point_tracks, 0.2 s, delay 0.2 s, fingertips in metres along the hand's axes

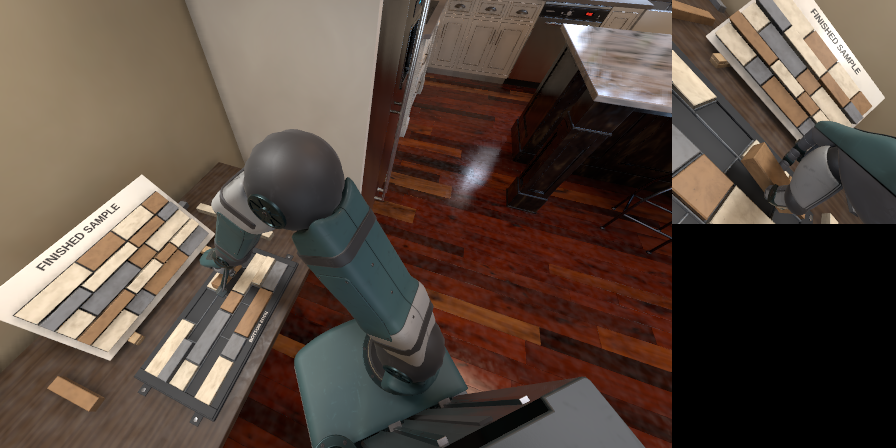R -324 141 739, 4 52 85, -93 -29 22, 12, tips 15 28 124, 15 66 125, 7 45 63. Base. Camera 1573, 0 -60 -80
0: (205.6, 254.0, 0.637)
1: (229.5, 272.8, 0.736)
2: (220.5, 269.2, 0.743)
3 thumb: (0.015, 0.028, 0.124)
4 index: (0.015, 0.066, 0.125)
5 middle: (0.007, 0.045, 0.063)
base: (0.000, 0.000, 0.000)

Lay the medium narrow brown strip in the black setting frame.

0: (206.8, 253.4, 0.642)
1: (228.8, 271.5, 0.742)
2: (223.1, 269.3, 0.746)
3 thumb: (0.016, 0.047, 0.118)
4 index: (0.018, 0.048, 0.119)
